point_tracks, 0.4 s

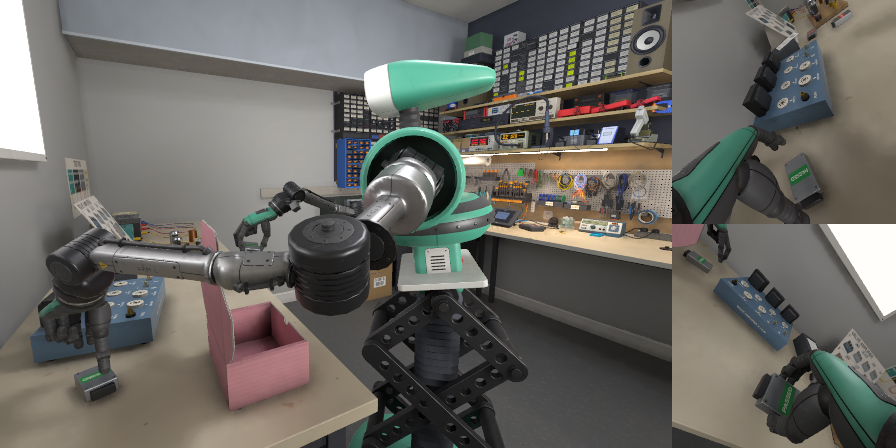R -267 74 1018, -23 95 20, -90 -13 -42, 42, tips 15 17 124, 23 75 126, 6 74 125, -10 42 56, -22 42 51. L -409 215 544, -3 98 20, 77 15 -62, 96, tips 15 8 124, 24 -102 126, 6 -103 126, -10 -40 66, -21 -39 60. Base. Camera 371, -1 -99 -17
0: (257.2, 210.0, 0.993)
1: (260.0, 247.4, 1.031)
2: (240.2, 245.5, 1.004)
3: (0.015, 0.017, 0.124)
4: (0.023, 0.075, 0.126)
5: (0.006, 0.074, 0.125)
6: (-0.010, 0.042, 0.056)
7: (-0.022, 0.042, 0.051)
10: (83.7, 283.6, 0.520)
11: (103.8, 365.1, 0.508)
12: (83.2, 337.9, 0.580)
13: (0.015, 0.008, 0.124)
14: (0.024, -0.102, 0.126)
15: (0.006, -0.103, 0.126)
16: (-0.010, -0.040, 0.066)
17: (-0.021, -0.039, 0.060)
base: (0.000, 0.000, 0.000)

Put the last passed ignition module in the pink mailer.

0: (257.2, 209.9, 0.993)
1: (257.7, 247.1, 1.028)
2: (242.7, 245.6, 1.008)
3: (0.017, 0.047, 0.117)
4: (0.022, 0.059, 0.123)
5: (0.006, 0.059, 0.121)
6: (-0.011, 0.042, 0.056)
7: (-0.022, 0.041, 0.051)
10: (86.3, 304.1, 0.527)
11: (106.1, 385.2, 0.514)
12: (85.4, 356.2, 0.586)
13: (0.015, 0.009, 0.124)
15: (0.006, -0.102, 0.126)
